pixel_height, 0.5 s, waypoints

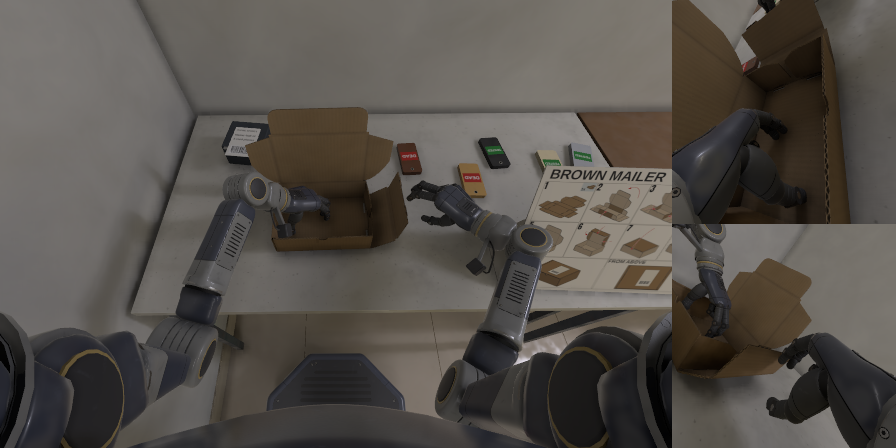R 204 591 398, -46 76 47, -53 -65 54, 50, tips 15 16 124, 24 81 125, 6 82 125, -10 40 65, -21 39 59. L -71 666 401, 1 100 1, -85 1 -52, 80, tips 14 2 124, 24 -94 126, 6 -92 125, -10 -41 64, -21 -39 58. Base. Head 0 59. Camera 682, 0 86 51, 100 0 0

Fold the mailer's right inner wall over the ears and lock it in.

R404211076505497506508t500494500i500502500m500502500r500500501l500500500 L309225005499500499499t501498501i500500500m500498501r500500499l501500499 B500500500 E500500
